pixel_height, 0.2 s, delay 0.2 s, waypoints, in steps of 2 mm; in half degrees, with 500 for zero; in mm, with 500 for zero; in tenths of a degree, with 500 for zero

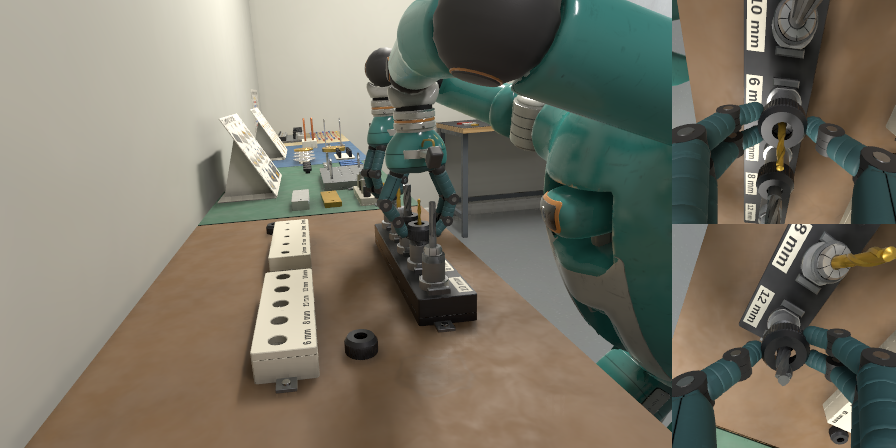R 95 196 921, 0 100 0, -78 0 -62, 33, tips 0 -26 145, 12 24 146, -12 25 146. L 112 208 689, 2 100 1, -99 2 -14, 33, tips 0 25 145, 12 -25 146, -12 -24 146. Base. Camera 1175, -2 27 96, 100 7 0

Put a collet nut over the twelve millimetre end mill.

R389195483500513500486t500514496i500489497m500489497 L418226483500601499486t500485495i500510498m500513496 B500500500
